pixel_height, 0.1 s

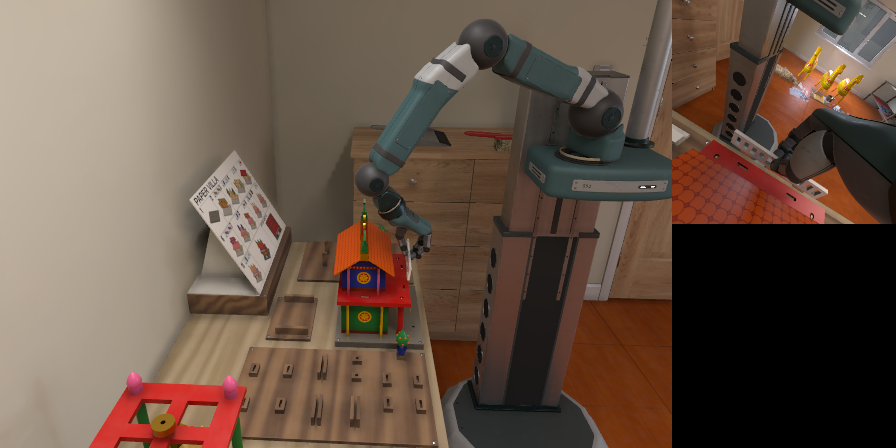R 178 566 1065, -6 97 22, 99 8 -8, 0, tips 15 38 123, 19 52 125, 4 52 125. Base. Camera 745, 0 42 91, 100 1 0

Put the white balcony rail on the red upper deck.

R409251179500500500500t502518493i501488495m500494497 B512500502
